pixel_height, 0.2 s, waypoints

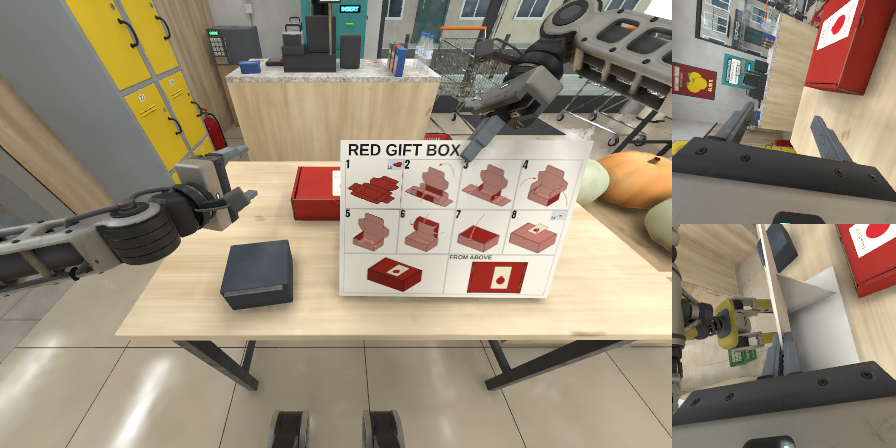R 224 185 354, -58 72 -39, 2 49 87, 3. L -177 241 380, 27 20 94, 0 98 -20, 80. Base. Head 0 45. Camera 438, 0 71 71, 100 0 0

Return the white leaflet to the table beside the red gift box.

R464155247500501500537 L244173197500499500500 B500500500
